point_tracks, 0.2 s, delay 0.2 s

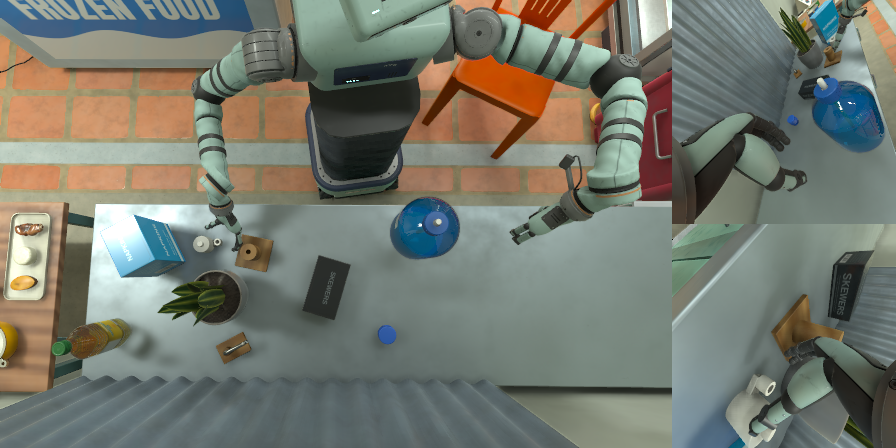R -341 39 1183, -59 53 61, 77 60 22, 81, tips 12 -11 103, 19 91 103, 4 89 105. L 419 3 881, 1 12 99, 76 -65 7, 40, tips 13 -13 105, 18 -66 106, 4 -66 105. Base. Camera 1941, -1 -12 -99
0: (238.8, 214.0, 1.110)
1: (206.9, 225.8, 1.172)
2: (234.8, 245.9, 1.194)
3: (0.012, -0.011, 0.103)
4: (0.019, 0.091, 0.103)
5: (0.004, 0.089, 0.105)
10: (552.2, 217.2, 0.762)
11: (533.0, 215.8, 0.884)
12: (513.6, 233.3, 0.879)
13: (0.013, -0.013, 0.105)
14: (0.018, -0.066, 0.106)
15: (0.004, -0.066, 0.105)
base: (0.000, 0.000, 0.000)

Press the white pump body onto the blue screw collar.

0: (226.3, 220.5, 1.058)
1: (203.6, 223.1, 1.151)
2: (226.9, 248.9, 1.156)
3: (0.013, -0.011, 0.103)
4: (0.018, 0.089, 0.104)
10: (552.1, 217.3, 0.763)
11: (533.0, 215.9, 0.884)
12: (513.4, 233.5, 0.879)
